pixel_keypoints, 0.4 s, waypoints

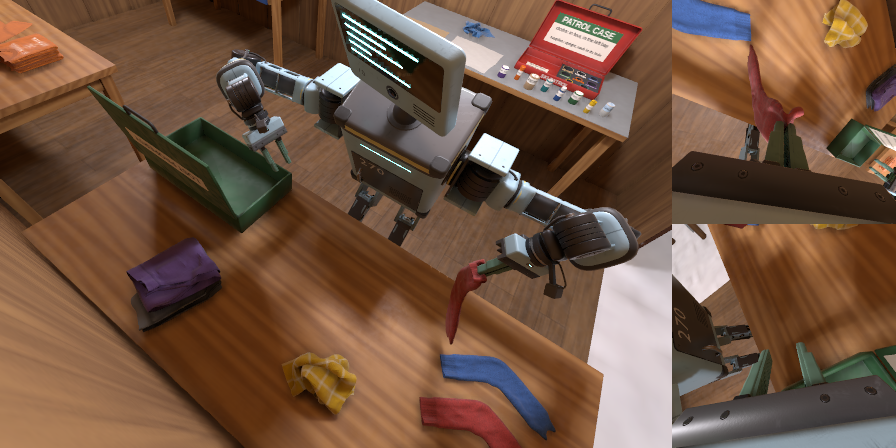R -163 -179 942, 38 77 52, -77 57 -27, 35. L 351 110 750, -50 41 76, -85 -43 -32, 4. Base. Camera 941, 11 -58 -81

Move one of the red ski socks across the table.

R424353500 L653522543608547539613551536 B500500500
